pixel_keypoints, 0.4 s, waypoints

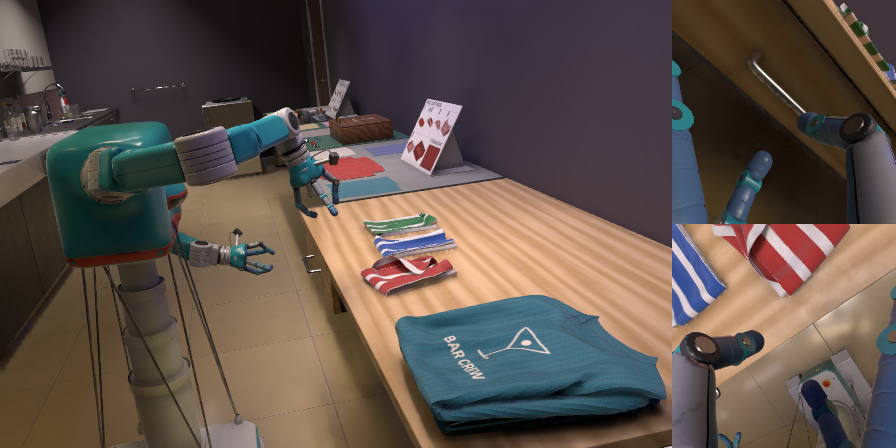R -27 -40 1410, 45 81 37, -84 53 -14, 43, tips 0 -28 123, 93 0 111, 0 28 123, -95 0 110. L -206 111 1891, 98 9 20, 14 -96 -23, 31, tips 0 22 123, 92 0 112, 0 -22 123, -96 0 109. Base. Camera 1357, -11 -95 -29

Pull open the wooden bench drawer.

R463408500500461500475484500t500501500i503500497m500499500r498500498 L423557510462544508461571510t500503500i504500496m500496500r501500501 B500500500
